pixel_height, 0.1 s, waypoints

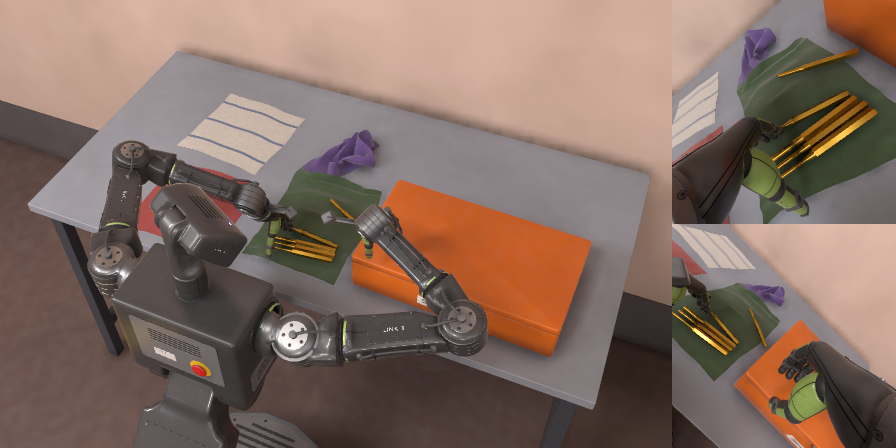R 54 1384 1187, -3 100 1, 21 0 98, 36, tips 15 21 124, 21 73 125, 4 72 126, -12 73 121, -27 75 109. L -185 1534 1340, -1 98 -19, -38 -18 -91, 96, tips 15 12 123, 21 -106 124, 4 -106 126, -12 -107 122, -27 -102 103. Base. Camera 1562, -2 74 67, 100 2 0

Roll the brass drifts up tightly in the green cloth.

R371244179500500500499t500500500i500501500m500500500r500501500l500499500 L280237028500500500500t500500500i500499500m500500500r500501500l500498499 B500500500
